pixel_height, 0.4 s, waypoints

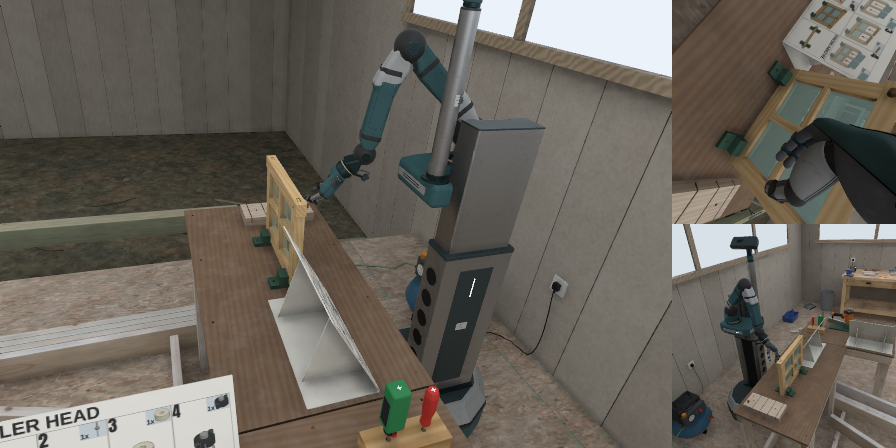R -18 706 1463, -63 55 55, -37 42 -83, 29, tips 15 24 124, 21 69 126, 4 69 126. Base. Camera 929, 4 49 87, 100 -9 0

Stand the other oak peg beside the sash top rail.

R308188190453572495499t500500500i500500500m500501500 B500500501
